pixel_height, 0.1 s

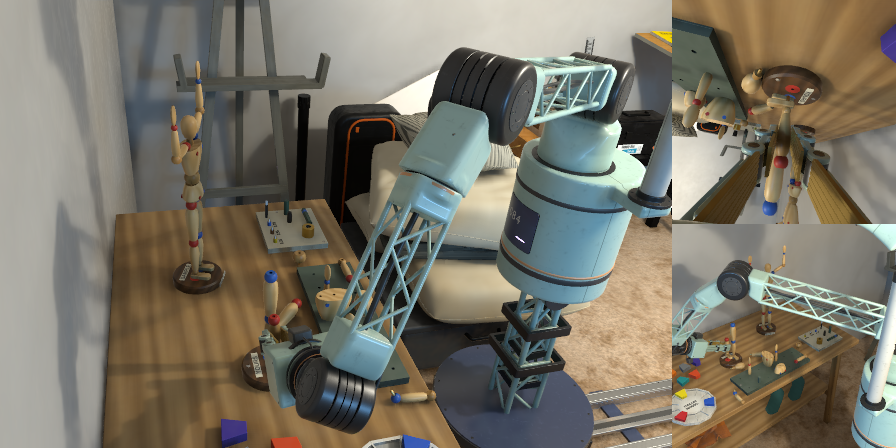R -60 771 877, -30 45 84, -93 4 -35, 21. Camera 889, 3 50 86, 100 -7 0

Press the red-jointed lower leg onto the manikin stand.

R276339114500502506479
